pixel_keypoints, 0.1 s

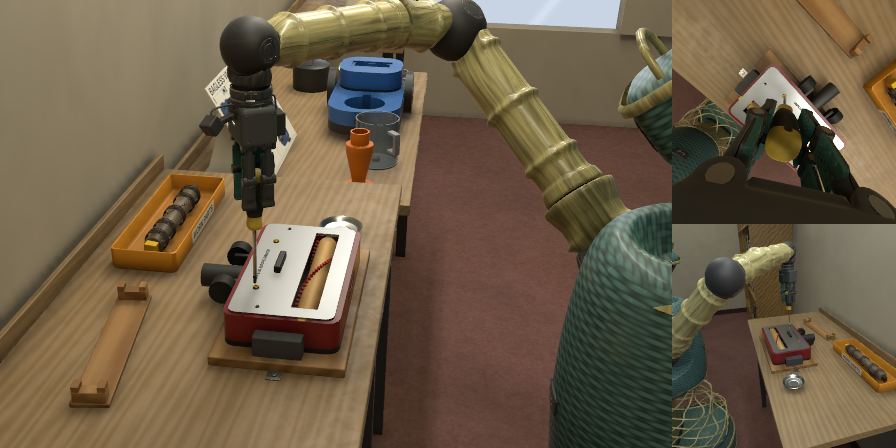R -129 -50 1299, -2 90 44, -38 -42 83, 31. Camera 744, 2 -90 -44

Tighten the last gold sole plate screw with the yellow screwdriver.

R417342501427456508409446494
